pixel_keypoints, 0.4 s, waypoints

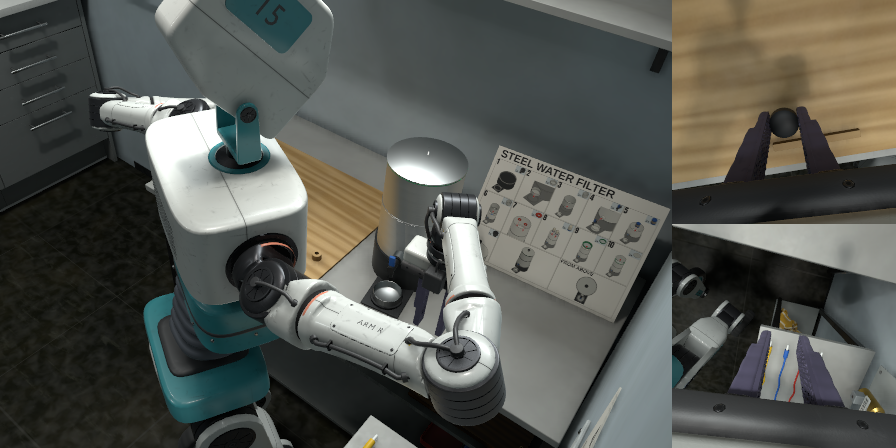R 170 177 1089, -5 75 66, 84 39 -38, 32. L -264 -94 1687, -5 75 66, 76 46 -46, 32. Base. Camera 1119, 5 -75 -66

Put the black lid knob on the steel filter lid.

R603576500 L440367438448428445433421437 B500500500
